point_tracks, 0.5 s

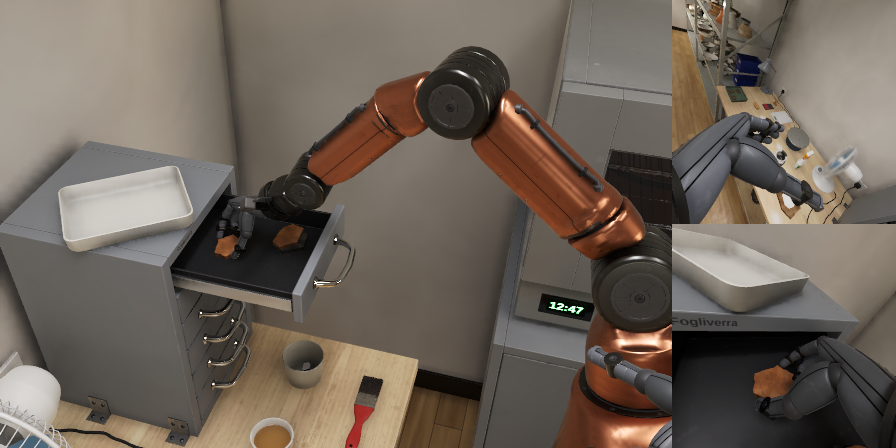R -184 32 1240, -43 84 33, -52 -53 67, 32, tips 14 8 105, 13 69 105, 5 37 58, -9 34 51. L 178 138 538, -72 -8 69, 52 -71 46, 81, tips 13 10 103, 18 -89 104, 3 -89 105, -11 -90 102. Camera 817, -1 -78 -63
0: (255.3, 181.4, 1.200)
1: (233.9, 250.3, 1.222)
2: (220.9, 233.5, 1.257)
3: (0.014, 0.008, 0.105)
4: (0.013, 0.069, 0.105)
5: (0.005, 0.037, 0.058)
6: (-0.009, 0.034, 0.051)
10: (757.2, 459.1, 0.455)
11: (599.5, 355.0, 0.561)
12: (549.1, 468.5, 0.514)
13: (0.013, 0.010, 0.103)
14: (0.018, -0.089, 0.104)
15: (0.003, -0.089, 0.105)
16: (-0.011, -0.090, 0.102)

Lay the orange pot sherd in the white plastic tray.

0: (258.2, 153.9, 1.171)
1: (233.6, 221.7, 1.200)
2: (225.3, 211.2, 1.222)
3: (0.014, 0.017, 0.104)
4: (0.013, 0.061, 0.104)
5: (0.005, 0.037, 0.056)
6: (-0.009, 0.035, 0.050)
10: (756.0, 458.6, 0.456)
11: (598.5, 354.7, 0.561)
12: (548.1, 468.0, 0.515)
